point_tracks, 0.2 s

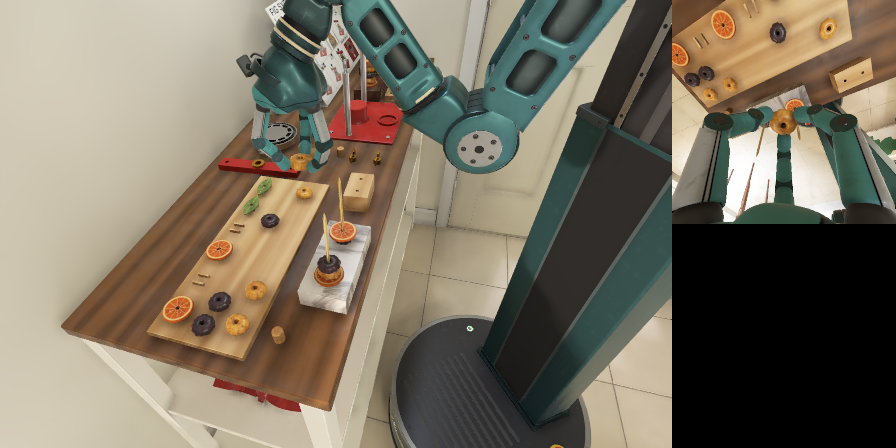R -54 -101 570, 6 73 69, 95 -26 19, 30, tips 0 -24 152, 19 11 152, -21 12 152. Base. Camera 1356, -7 -73 -69
0: (288.1, 78.8, 0.488)
1: (283.5, 160.5, 0.565)
2: (315.4, 153.1, 0.575)
3: (0.000, -0.024, 0.152)
4: (0.019, 0.011, 0.152)
5: (-0.021, 0.012, 0.152)
base: (0.000, 0.000, 0.000)

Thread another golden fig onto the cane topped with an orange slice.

0: (297.5, 79.2, 0.485)
1: (296.3, 160.1, 0.564)
2: (318.9, 154.8, 0.571)
3: (0.000, -0.019, 0.150)
4: (0.012, 0.007, 0.149)
5: (-0.014, 0.008, 0.149)
